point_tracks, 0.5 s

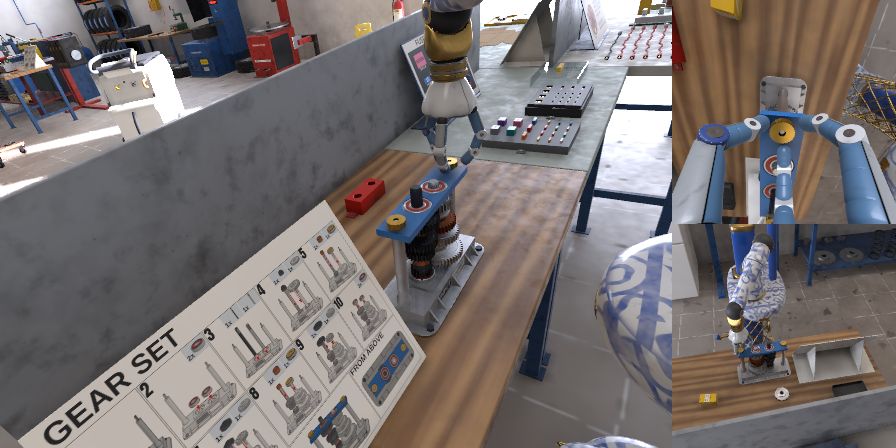R 211 -120 753, 17 83 54, 49 40 -77, 39, tips 0 -27 147, 23 14 147, -24 14 146. Base. Camera 555, -17 -83 -54
0: (447.8, 93.6, 0.689)
1: (438.1, 153.8, 0.776)
2: (460.6, 162.7, 0.731)
3: (0.000, -0.027, 0.147)
4: (0.023, 0.014, 0.147)
5: (-0.024, 0.014, 0.146)
base: (0.000, 0.000, 0.000)

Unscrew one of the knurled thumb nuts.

0: (447.4, 96.5, 0.692)
1: (437.6, 156.0, 0.780)
2: (460.1, 165.1, 0.735)
3: (0.000, -0.028, 0.147)
4: (0.024, 0.014, 0.147)
5: (-0.024, 0.013, 0.147)
